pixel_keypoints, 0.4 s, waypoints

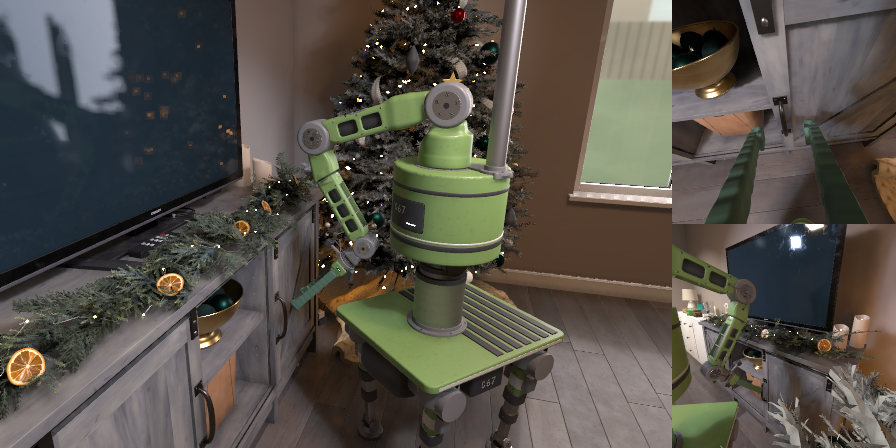R -123 264 1673, -69 60 39, 26 -30 92, 80. Camera 838, 2 -95 -31

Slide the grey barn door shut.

done
